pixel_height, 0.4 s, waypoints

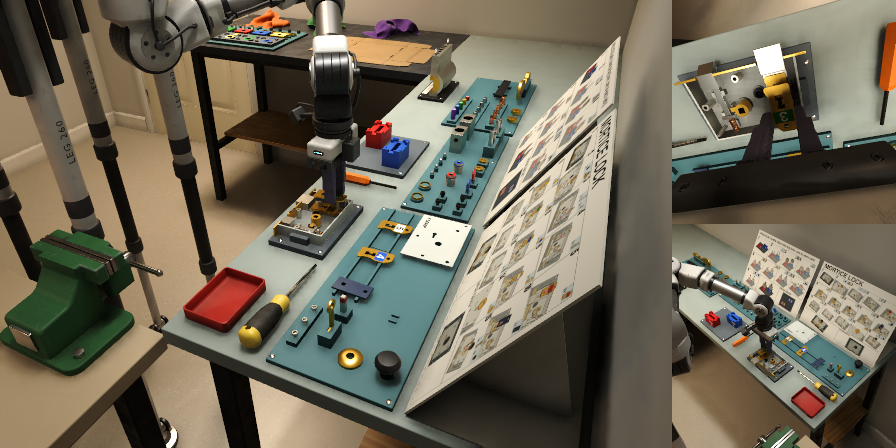R -10 478 812, 0 100 0, 44 0 90, 27. Camera 529, -1 56 83, 100 2 0

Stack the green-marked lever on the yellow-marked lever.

R331194046500500500473
